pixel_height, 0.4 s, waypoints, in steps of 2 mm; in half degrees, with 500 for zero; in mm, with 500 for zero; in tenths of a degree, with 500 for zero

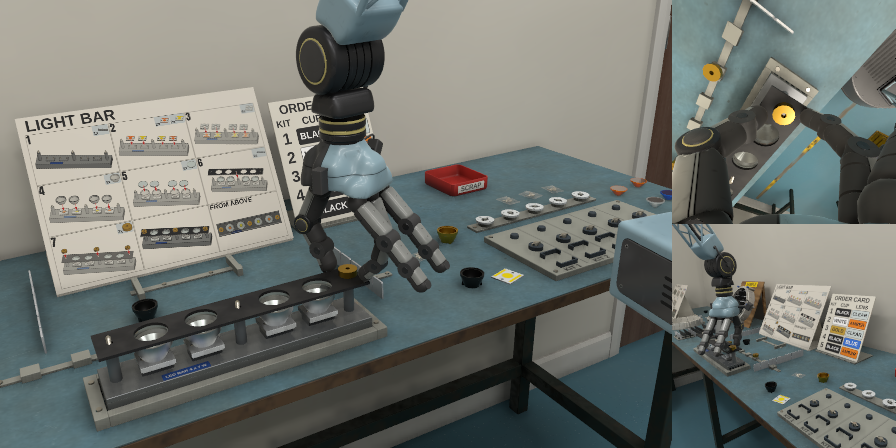R 0 401 815, 0 100 0, 85 0 -53, 37, tips 0 -31 176, 30 124 157, 0 29 177, -30 125 156. Base. Camera 1308, -2 39 92, 100 4 0

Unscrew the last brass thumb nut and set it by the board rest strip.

R346262452500499500492t500506500i500499500m500495500r500498502 B500500500
